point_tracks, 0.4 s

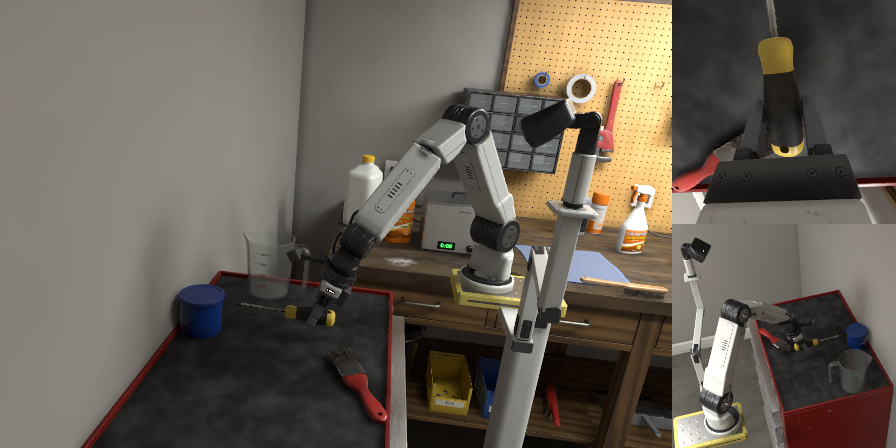R -46 189 1139, -47 82 32, 10 -31 95, 33. Camera 617, 8 -94 -32
0: (340.2, 268.1, 1.101)
1: (311.0, 320.2, 1.114)
2: (314.4, 308.3, 1.164)

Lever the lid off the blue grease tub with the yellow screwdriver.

0: (335.8, 268.0, 1.102)
1: (307.8, 316.3, 1.131)
2: (309.2, 311.8, 1.150)
